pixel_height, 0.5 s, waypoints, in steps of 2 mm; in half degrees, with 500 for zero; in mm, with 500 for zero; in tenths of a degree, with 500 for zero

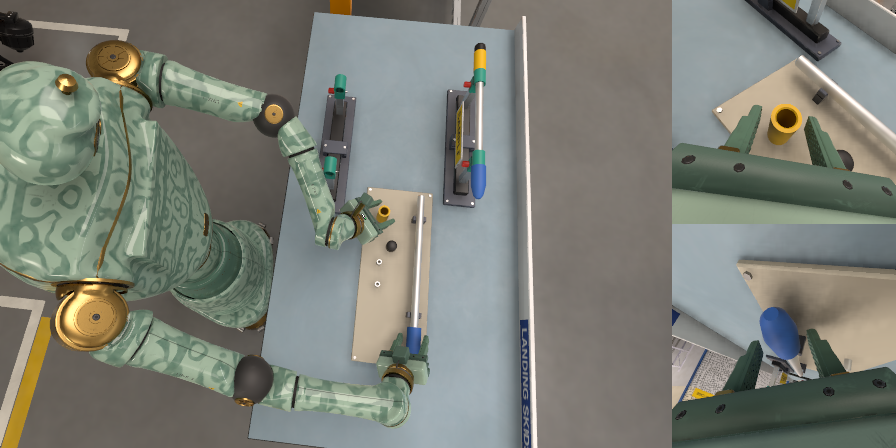R 192 1025 -9, 39 69 61, -90 43 9, 55. L 129 1019 323, 68 60 42, 52 0 -85, 53. Base. Camera 1933, 0 96 28, 100 0 0

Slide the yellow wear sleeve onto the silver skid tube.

R412337451500501500499 L383212457500500500500 B500500500
